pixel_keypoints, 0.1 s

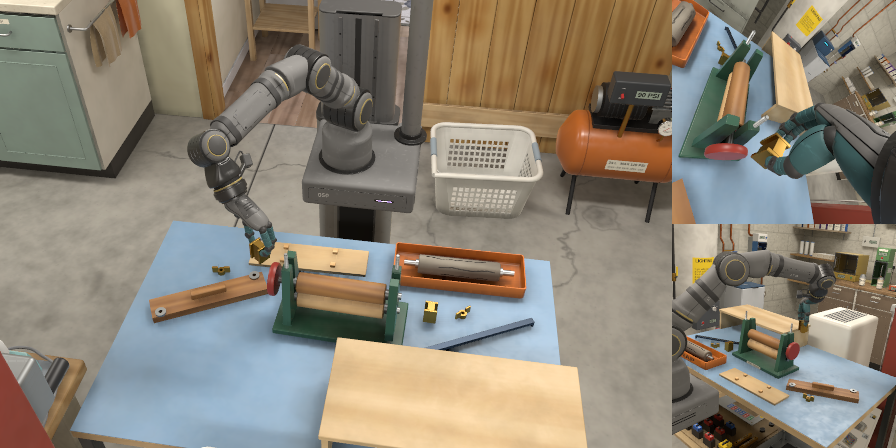R -152 42 1330, -1 73 68, 72 48 -50, 24, tips 13 21 104, 20 57 105, 6 58 105. Base. Camera 2024, 0 -73 -68

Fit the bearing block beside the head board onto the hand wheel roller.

R436433484433502480447507491t501512497i499492498m500494498 B500500500
